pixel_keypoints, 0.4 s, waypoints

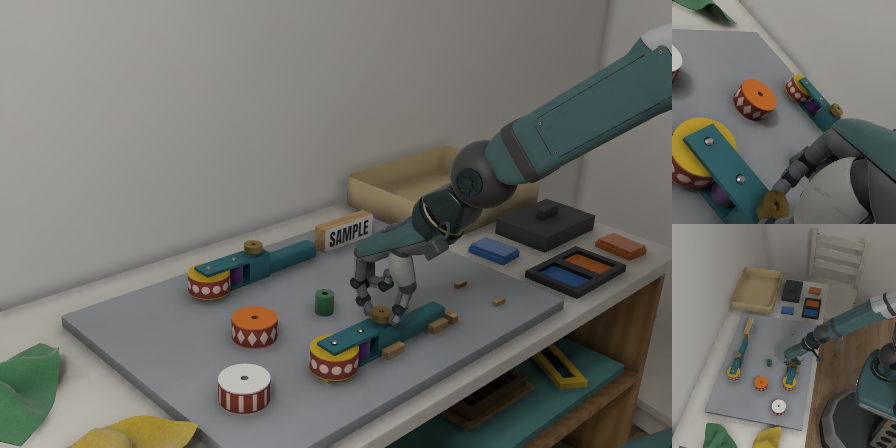R 57 109 1030, -4 92 40, -80 -26 54, 12, tips 14 28 124, 16 64 125, 6 45 69. Camera 1400, 4 -92 -40

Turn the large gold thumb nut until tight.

R549496500556632498532618501t499497500i502505500m500500499
